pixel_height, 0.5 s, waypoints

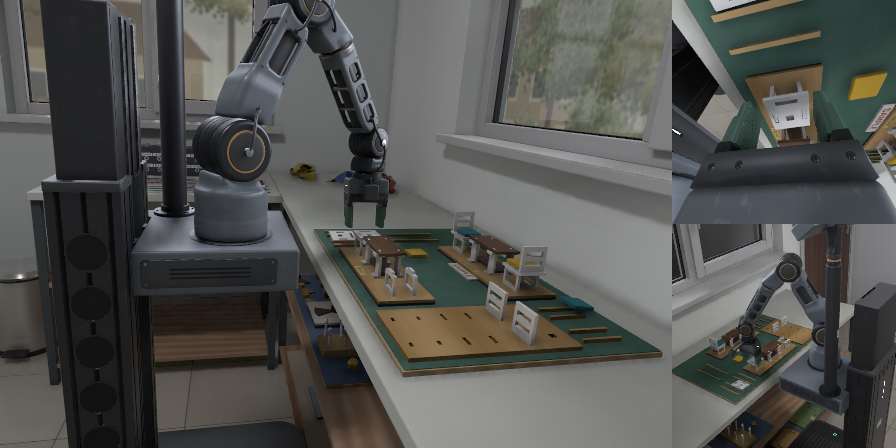R 85 281 1093, 2 100 -8, 97 0 22, 66. Base. Camera 372, 2 26 97, 100 -6 0

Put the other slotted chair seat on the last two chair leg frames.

R344221060526498506508 B500500500
